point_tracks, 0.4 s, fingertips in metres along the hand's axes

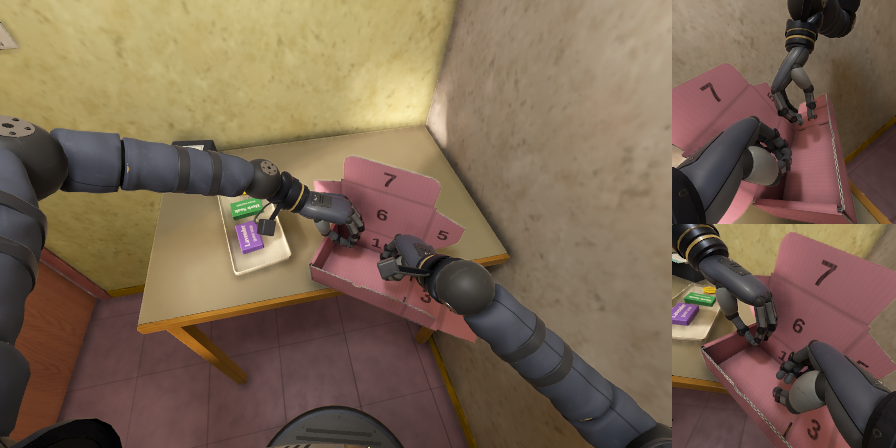R 102 91 620, -33 50 80, 6 -84 54, 11, tips 15 34 124, 21 60 125, 4 61 125, -13 59 122, -28 61 110. L 20 39 654, 29 66 69, -96 18 24, 0, tips 16 -46 121, 20 -57 124, 5 -59 124, -13 -62 122, -28 -63 109. Base. Head 3 52. Camera 1443, 0 -61 -79
0: (417.0, 241.3, 0.523)
1: (385.2, 274.8, 0.611)
2: (384.8, 260.7, 0.628)
3 thumb: (0.015, 0.034, 0.124)
4 index: (0.021, 0.060, 0.125)
5 middle: (0.004, 0.061, 0.125)
6 ring: (-0.013, 0.059, 0.122)
7 little: (-0.028, 0.061, 0.110)
10: (326.8, 201.8, 0.570)
11: (339.8, 242.0, 0.656)
12: (348.8, 240.5, 0.651)
13 thumb: (0.016, -0.046, 0.121)
14 index: (0.020, -0.057, 0.124)
15 middle: (0.005, -0.059, 0.124)
16 ring: (-0.013, -0.062, 0.122)
17 little: (-0.028, -0.063, 0.109)
base: (0.000, 0.000, 0.000)
head: (0.061, 0.916)

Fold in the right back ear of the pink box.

0: (421.9, 241.0, 0.524)
1: (389.6, 271.5, 0.616)
2: (389.2, 262.5, 0.626)
3 thumb: (0.016, 0.043, 0.122)
4 index: (0.021, 0.055, 0.124)
5 middle: (0.004, 0.058, 0.124)
7 little: (-0.028, 0.061, 0.109)
10: (341.9, 222.4, 0.610)
11: (346.3, 257.6, 0.699)
12: (360.2, 255.4, 0.694)
13 thumb: (0.015, -0.033, 0.124)
14 index: (0.021, -0.061, 0.126)
15 middle: (0.004, -0.060, 0.125)
16 ring: (-0.013, -0.061, 0.122)
